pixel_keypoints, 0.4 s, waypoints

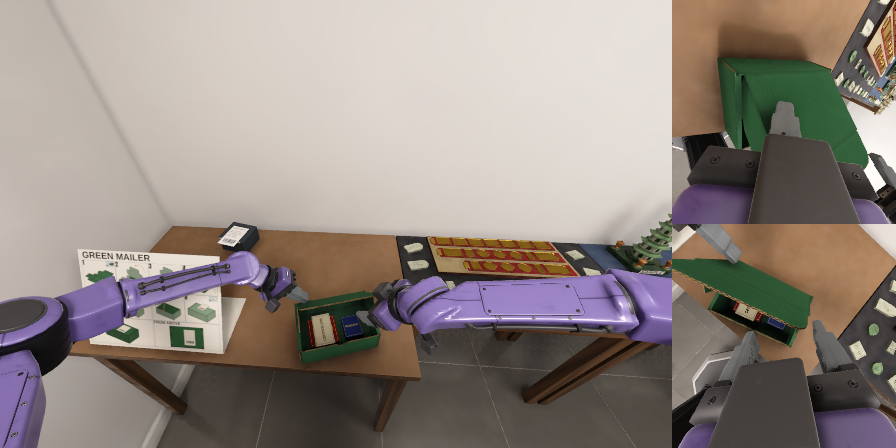R 90 190 584, -30 28 91, 68 -60 41, 73. L -96 214 717, 62 51 59, 75 -60 -28, 0. Base. Camera 765, 0 -78 -63

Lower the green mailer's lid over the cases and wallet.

R547597455514652424532584470 L435585501470604499463611502 B500500500
